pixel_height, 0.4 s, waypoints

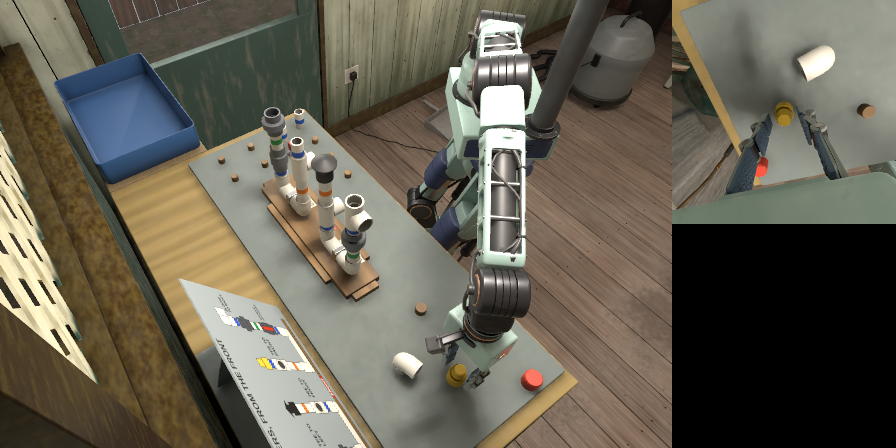R 218 861 327, 0 100 -1, -56 0 83, 46. Base. Camera 926, -1 79 61, 100 1 0

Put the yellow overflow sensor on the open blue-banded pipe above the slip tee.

R459367065500500500459 B500500500
